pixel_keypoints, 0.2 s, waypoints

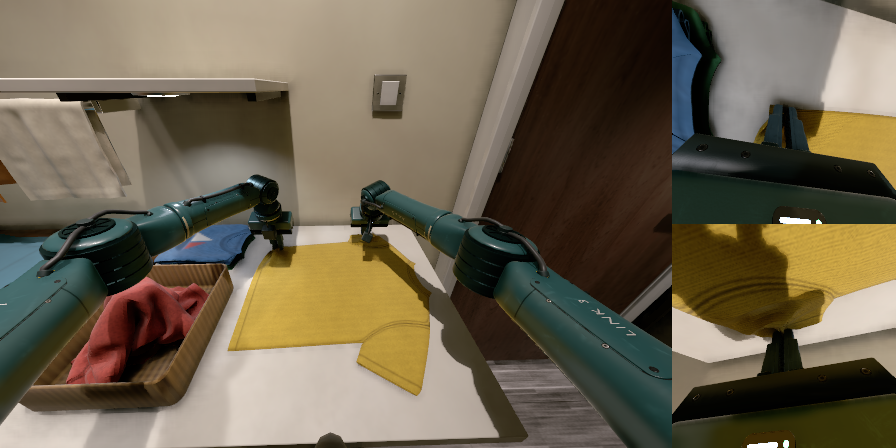R 98 23 749, -2 46 89, -100 1 -3, 4. L -176 65 683, 0 71 71, 100 -1 1, 7. Base. Head -1 31. Camera 426, 0 -85 -52

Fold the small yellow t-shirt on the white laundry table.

R533484505530511503526511504 L434491506447532505435532504 B500500500
